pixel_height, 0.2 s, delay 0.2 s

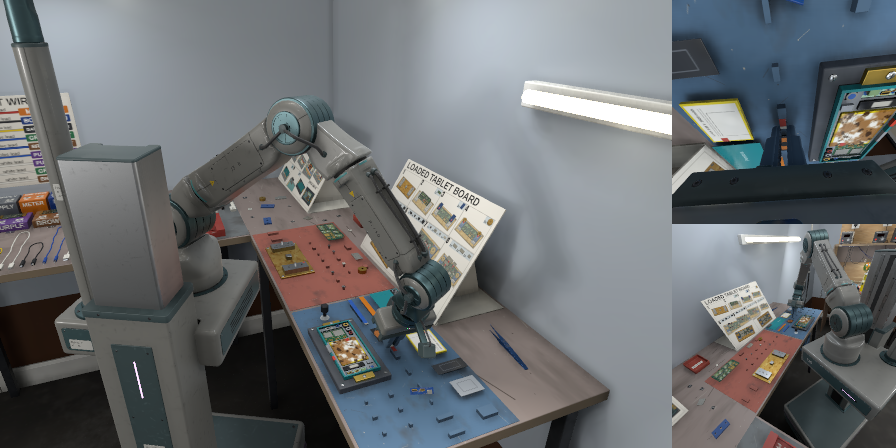R 113 613 766, -17 88 44, -94 -1 -35, 7. Base. Camera 636, 0 41 91, 100 0 0

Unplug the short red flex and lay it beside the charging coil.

R391341021500500500498 B500500500
